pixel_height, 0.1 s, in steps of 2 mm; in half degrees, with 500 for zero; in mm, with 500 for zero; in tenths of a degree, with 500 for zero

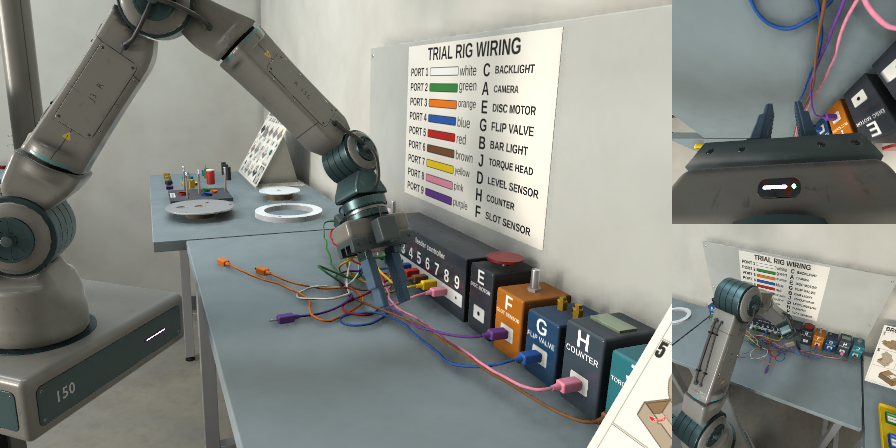R 84 310 809, 27 87 -41, 85 -1 53, 30. Base. Camera 1237, 0 24 97, 100 0 0

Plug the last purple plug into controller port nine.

R371294462500534501500 B500500500
